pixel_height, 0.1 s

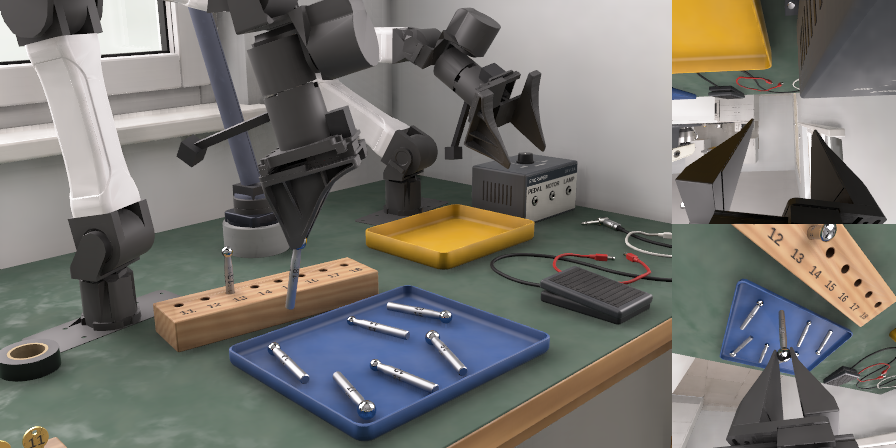R -50 230 765, 27 96 -5, 19 -1 98, 17. L 281 231 1170, 56 50 -65, 81 -21 54, 75. Camera 357, -1 28 96, 100 3 0

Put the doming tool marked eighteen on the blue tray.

R296244117500500501499
